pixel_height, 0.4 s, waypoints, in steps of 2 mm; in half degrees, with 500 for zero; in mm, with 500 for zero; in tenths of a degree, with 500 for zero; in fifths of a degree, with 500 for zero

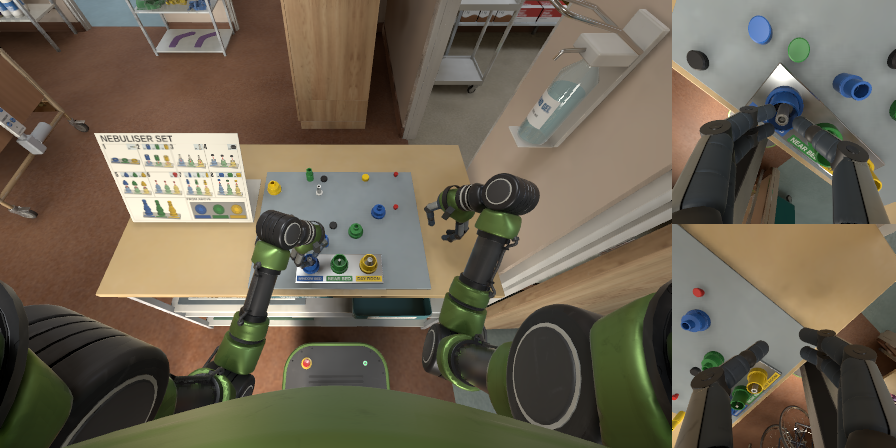R 287 644 356, 0 100 0, 70 0 -71, 34, tips 0 -26 145, 12 25 147, -12 25 146. L -77 726 304, -6 100 -4, 81 7 59, 19, tips 0 18 145, 12 -18 147, -12 -17 146. Base. Head 0 60. Camera 1632, 0 87 50, 100 0 0

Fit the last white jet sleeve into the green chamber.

R439227494500500500501t500499501i500500500m500500501 L310239462500502499512t500506500i500495500m500494500 B500500500 E500500
